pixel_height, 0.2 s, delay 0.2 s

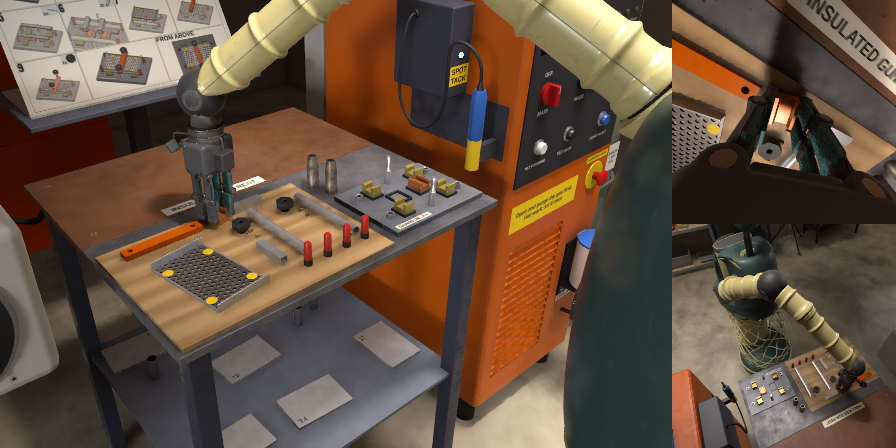R -238 607 1072, 0 100 0, 56 0 83, 30. Camera 646, 0 52 86, 100 1 0

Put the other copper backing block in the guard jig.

R228190073500504500470
